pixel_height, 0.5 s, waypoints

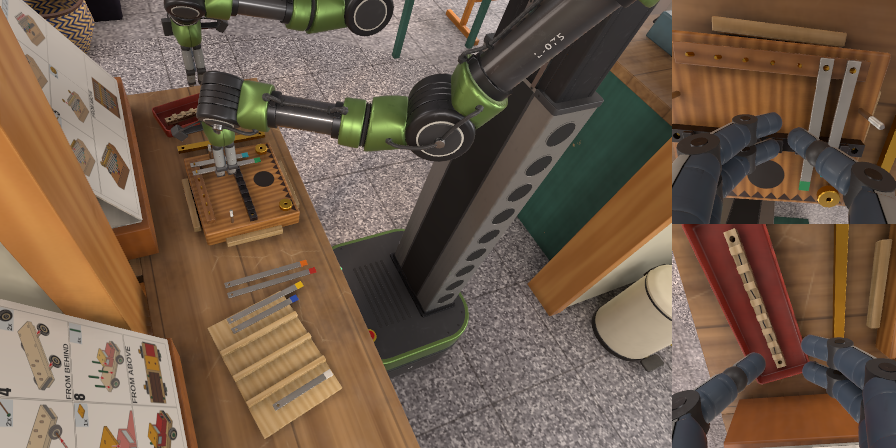R -246 662 871, 0 100 0, 38 0 -93, 28, tips 0 -23 145, 12 22 147, -12 22 147. L -153 710 645, 0 100 0, -38 0 92, 5, tips 0 12 145, 12 -10 146, -12 -10 146. Base. Camera 808, 10 81 58, 99 -12 0

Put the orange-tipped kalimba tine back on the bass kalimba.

R193072147500500500501t500500501i500500500m500500500 L238206112500501500501t500500500i500500500m500500500 B500500500
